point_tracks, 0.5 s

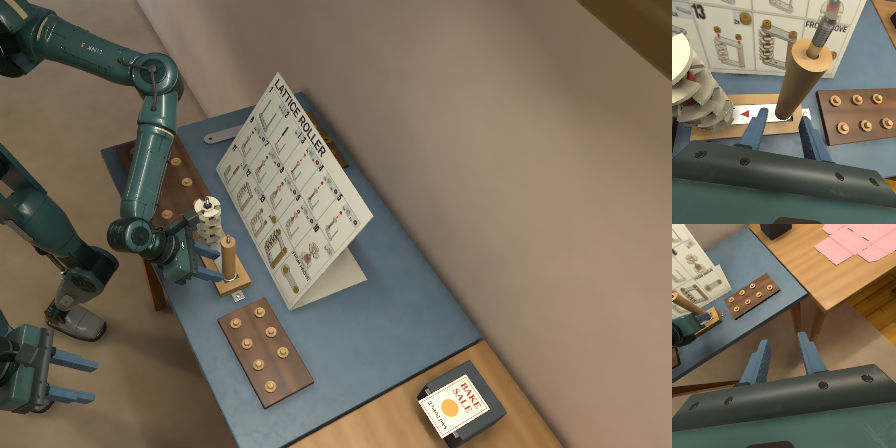R -379 239 899, 60 39 70, 13 82 -56, 39. L -249 86 1220, 58 31 75, 26 80 -54, 44. Base. Camera 1131, 13 -58 -81
0: (6.9, 363.4, 0.815)
1: (87.1, 362.4, 0.916)
2: (83.0, 399.8, 0.883)
10: (167.6, 248.5, 1.130)
11: (216.3, 278.1, 1.203)
12: (211.6, 252.0, 1.238)
base: (0.000, 0.000, 0.000)

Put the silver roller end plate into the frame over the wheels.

0: (7.0, 363.4, 0.815)
1: (87.1, 362.4, 0.916)
2: (83.0, 399.8, 0.883)
10: (133.0, 216.1, 1.077)
11: (183.6, 250.0, 1.154)
12: (179.1, 223.6, 1.188)
